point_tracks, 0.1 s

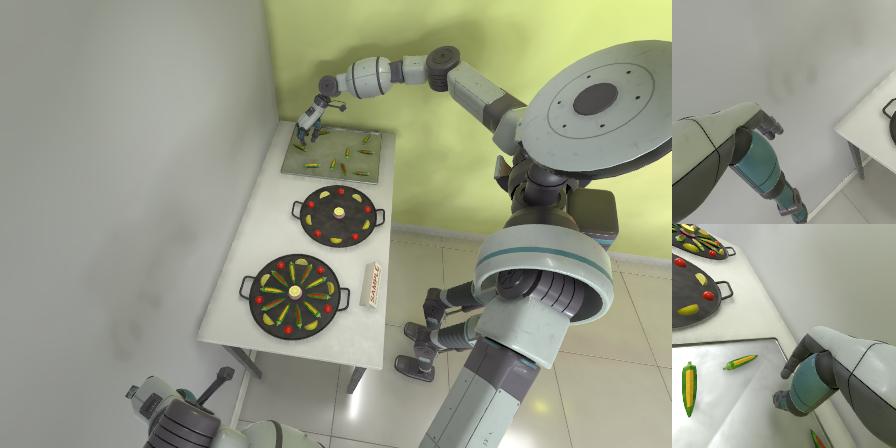R -124 -377 1452, -8 55 83, -83 42 -36, 12, tips 21 35 153, 23 81 155, 9 55 93. L -325 376 669, -3 57 82, 93 33 -19, 119, tips 21 13 152, 30 -130 154, 6 -130 154. Base. Camera 1925, 3 -57 -82
0: (307.9, 117.8, 1.353)
1: (310.7, 138.4, 1.458)
2: (304.6, 140.8, 1.447)
3: (0.021, 0.035, 0.153)
4: (0.023, 0.081, 0.155)
5: (0.009, 0.055, 0.093)
10: (154.5, 396.0, 0.571)
11: (207.6, 417.9, 0.656)
12: (151.9, 389.1, 0.683)
13: (0.021, 0.013, 0.152)
14: (0.030, -0.130, 0.154)
15: (0.006, -0.130, 0.154)
base: (0.000, 0.000, 0.000)

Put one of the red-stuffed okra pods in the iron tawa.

0: (307.1, 114.5, 1.367)
1: (309.9, 134.9, 1.473)
2: (303.3, 136.5, 1.464)
5: (0.008, 0.055, 0.092)
10: (154.6, 396.2, 0.571)
11: (207.7, 418.0, 0.657)
12: (152.1, 389.3, 0.683)
